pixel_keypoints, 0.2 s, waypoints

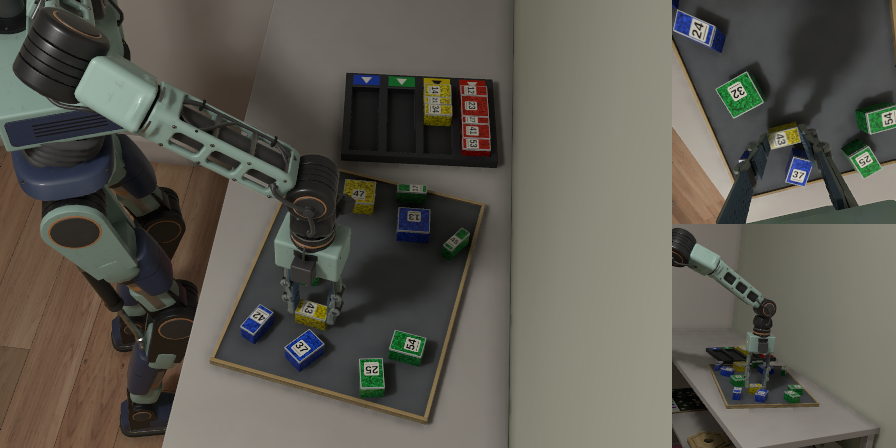R -35 125 1474, -2 62 79, 95 26 -18, 49. Base. Camera 1288, 2 -62 -79

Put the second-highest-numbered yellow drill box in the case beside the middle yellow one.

R476544493457605493496621494 B500500500
